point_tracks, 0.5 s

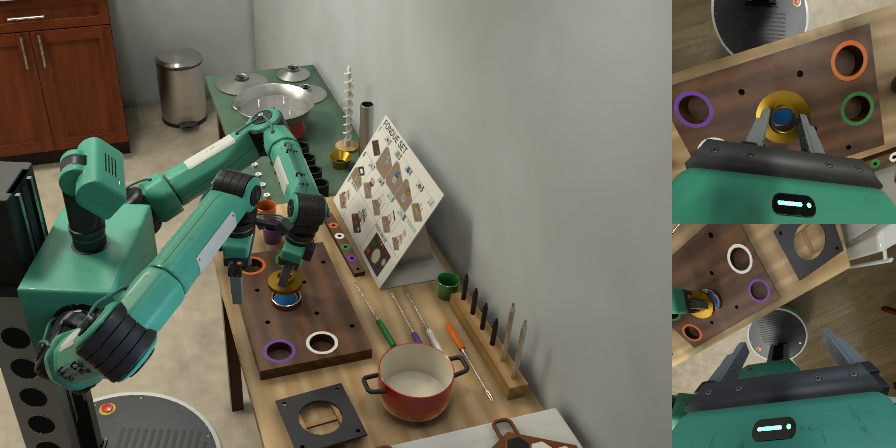R -187 108 1578, -2 81 58, -4 58 -81, 110. L -121 122 1887, -28 74 61, 19 -58 79, 41. Base. Camera 1309, 2 -81 -58
0: (237.8, 228.6, 1.508)
1: (245.4, 257.2, 1.631)
2: (236.4, 298.9, 1.525)
10: (296.8, 237.4, 1.814)
11: (287.2, 266.3, 1.911)
12: (281.2, 282.5, 1.863)
base: (0.000, 0.000, 0.000)

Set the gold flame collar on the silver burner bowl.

0: (237.5, 228.0, 1.508)
1: (245.1, 256.7, 1.631)
2: (236.2, 298.3, 1.525)
10: (297.9, 246.7, 1.823)
11: (289.2, 276.0, 1.918)
12: (282.6, 290.4, 1.875)
